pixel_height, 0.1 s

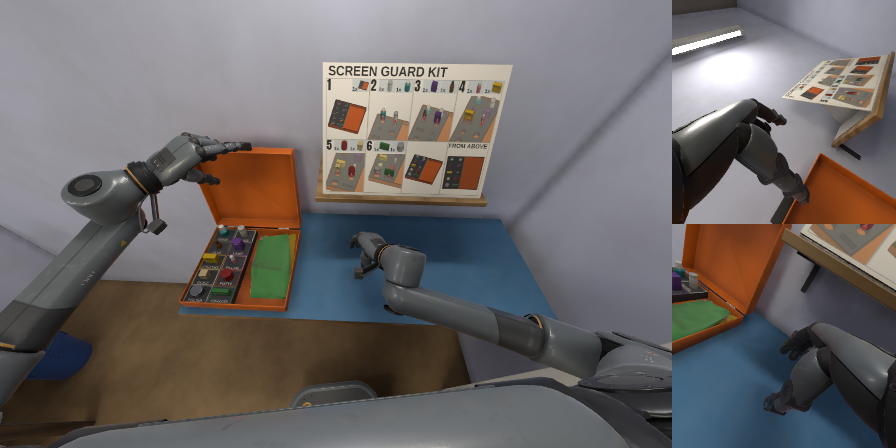R 66 572 349, -21 97 11, -16 -14 98, 70, tips 17 3 124, 27 90 125, 6 90 125, -16 90 121. L -256 302 441, 41 55 73, -60 77 -24, 69, tips 17 13 122, 29 -101 125, 6 -44 75, -13 -40 67. Base. Head -5 50. Camera 718, 0 77 64, 100 0 0

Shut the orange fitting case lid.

R357257146t500500500i500500500m500500500r500500500 L211143449503479484500t500500500i500496499m500500499r500500500 B500500500 E501500
